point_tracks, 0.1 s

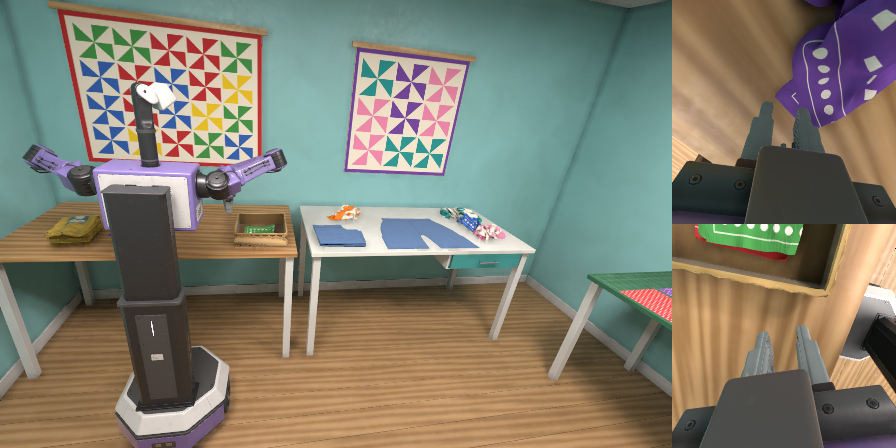R -589 -77 1769, -6 85 52, 51 47 -72, 27. L -1123 40 1731, -7 88 47, 56 -36 75, 24. Base. Camera 881, 9 -91 -39
0: (224.6, 189.0, 1.707)
1: (226.1, 207.0, 1.786)
2: (228.4, 210.8, 1.753)
10: (119.7, 210.4, 1.674)
11: (129.4, 229.0, 1.747)
12: (120.8, 232.1, 1.715)
base: (0.000, 0.000, 0.000)

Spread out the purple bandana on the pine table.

0: (224.5, 189.0, 1.707)
1: (226.1, 207.0, 1.786)
2: (228.4, 210.8, 1.753)
10: (119.3, 212.3, 1.678)
11: (129.3, 230.7, 1.752)
12: (120.8, 233.9, 1.719)
